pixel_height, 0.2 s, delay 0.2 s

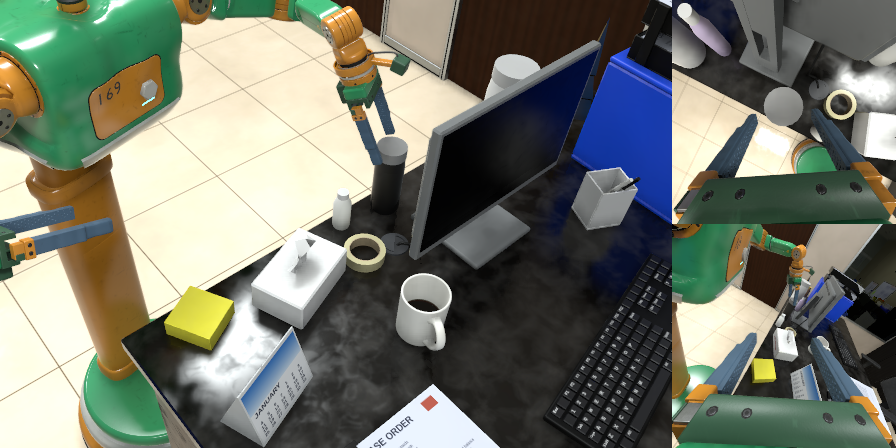R -287 600 570, 67 32 67, 74 -36 -56, 80. L 120 748 929, 37 92 -11, -30 0 -95, 80. Camera 902, 3 72 69, 100 -5 0

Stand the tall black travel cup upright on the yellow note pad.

R081219302 L388168096500500500500
